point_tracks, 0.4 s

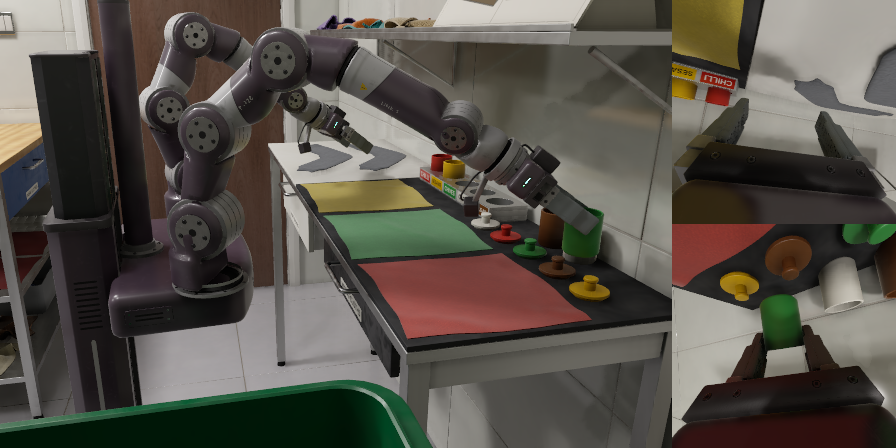R 359 -11 861, 82 58 5, 16 -30 94, 50. L 53 -207 1519, 72 43 55, -48 -27 83, 94. Base. Camera 1208, 0 -95 -31
0: (514.1, 168.1, 0.855)
1: (585.5, 222.7, 0.828)
2: (574.3, 208.8, 0.894)
10: (321.6, 118.7, 1.453)
11: (344.4, 139.8, 1.567)
12: (366.9, 146.7, 1.472)
base: (0.000, 0.000, 0.000)

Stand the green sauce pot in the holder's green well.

0: (477.3, 157.8, 0.919)
1: (542.4, 206.4, 0.903)
2: (531.8, 195.3, 0.965)
10: (321.7, 118.8, 1.452)
11: (344.5, 139.9, 1.566)
12: (367.0, 146.7, 1.471)
